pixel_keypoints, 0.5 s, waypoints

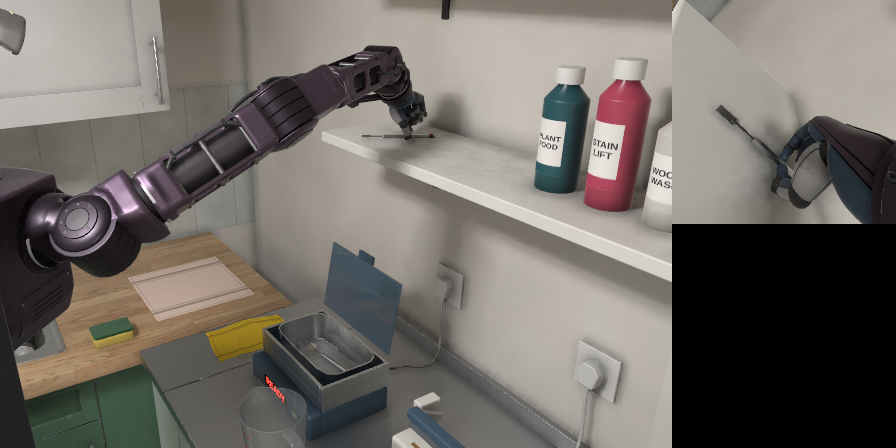R 150 -173 1232, 36 85 38, 20 -47 86, 1, tips 13 28 90, 16 44 91, 5 38 53, -8 36 47, -18 35 43. Camera 839, 0 -93 -37

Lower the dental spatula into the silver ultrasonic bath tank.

R559287489566377495569374490t503505498i501494497m500500500r500499500l500500500
